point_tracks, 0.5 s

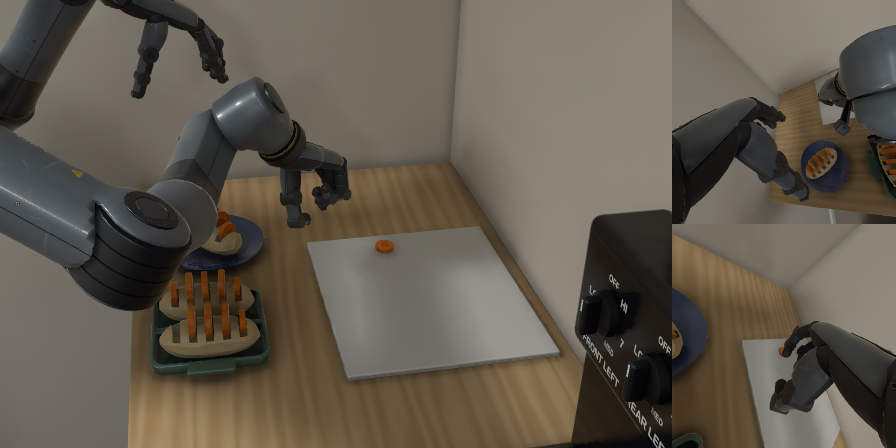R -25 -9 1295, 15 90 40, 61 -41 68, 21, tips 17 20 107, 26 72 109, 6 44 75, -13 40 67. L -213 -196 1245, 0 87 50, -83 28 -48, 96, tips 17 13 122, 29 -106 123, 6 -107 125, -18 -107 121. Base. Camera 1637, 0 -87 -50
0: (303.2, 136.7, 1.247)
1: (308.0, 222.4, 1.281)
2: (326.0, 210.8, 1.309)
3: (0.017, 0.020, 0.107)
4: (0.026, 0.072, 0.109)
5: (0.006, 0.044, 0.075)
6: (-0.013, 0.040, 0.067)
10: (170.5, -8.6, 1.185)
11: (138.4, 87.8, 1.217)
12: (216.3, 70.6, 1.273)
13: (0.017, 0.013, 0.122)
14: (0.029, -0.106, 0.123)
15: (0.006, -0.107, 0.125)
16: (-0.018, -0.107, 0.121)
base: (0.000, 0.000, 0.000)

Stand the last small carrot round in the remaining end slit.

0: (374.3, 153.7, 1.280)
1: (354.4, 228.0, 1.337)
2: (375.2, 219.4, 1.360)
10: (170.3, -8.7, 1.185)
11: (138.3, 87.7, 1.217)
12: (216.2, 70.6, 1.273)
